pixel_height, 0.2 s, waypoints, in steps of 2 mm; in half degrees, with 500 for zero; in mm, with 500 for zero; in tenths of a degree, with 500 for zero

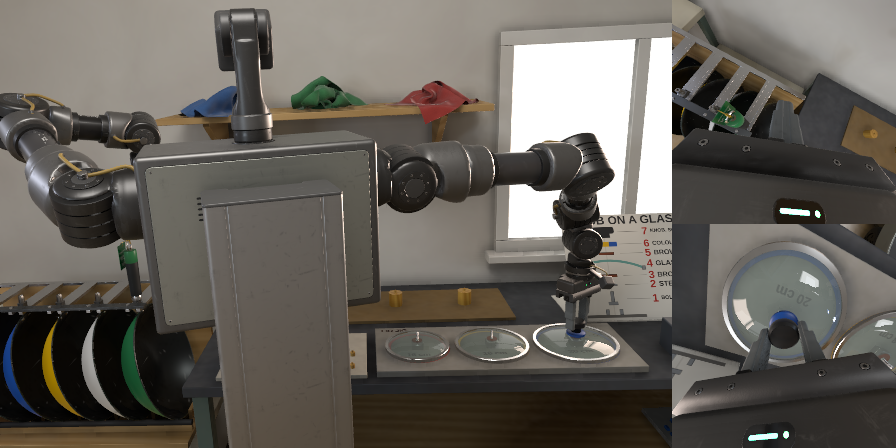R 562 620 1278, 0 100 0, -84 0 -54, 38. L -473 330 1421, -18 71 68, 97 0 25, 0. Base. Camera 1497, -1 26 97, 100 5 0

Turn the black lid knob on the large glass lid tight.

R575321439499522500462 L159212584500500500501 B500500500
